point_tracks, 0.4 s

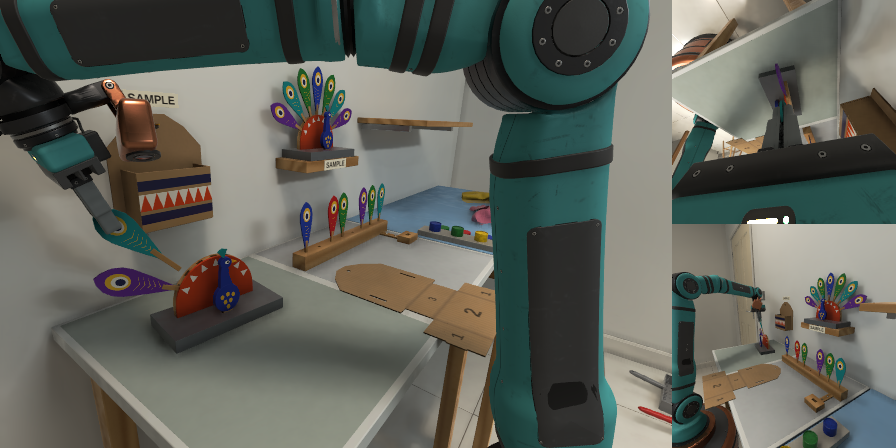R -309 -2 476, 22 82 53, -72 -23 65, 3. Camera 1150, 4 -96 -29
0: (49.2, 137.6, 0.412)
1: (109.5, 223.2, 0.469)
2: (104.6, 219.4, 0.484)

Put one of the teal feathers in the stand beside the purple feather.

0: (60.6, 144.4, 0.422)
1: (118.1, 227.3, 0.479)
2: (113.6, 223.9, 0.492)
